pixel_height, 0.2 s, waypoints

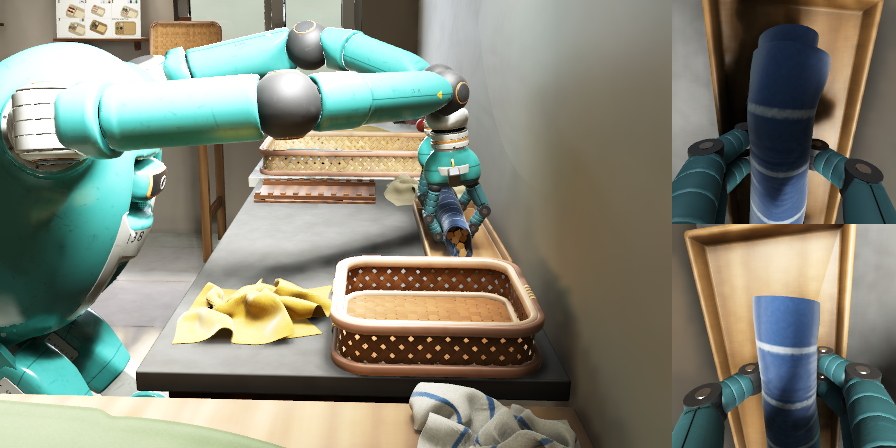R 199 364 1204, 12 99 -1, -99 12 4, 13, tips 0 -15 144, 12 15 146, -12 15 146. L 205 366 1353, 11 99 -1, 99 -11 -4, 13, tips 0 15 145, 12 -15 146, -12 -15 146. Base. Camera 391, 0 27 96, 100 0 0

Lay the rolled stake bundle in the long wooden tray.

R457236027500501502512t500493501i500506501m500506501 L447213025500501501511t500507501i500494501m500495501 B500500500
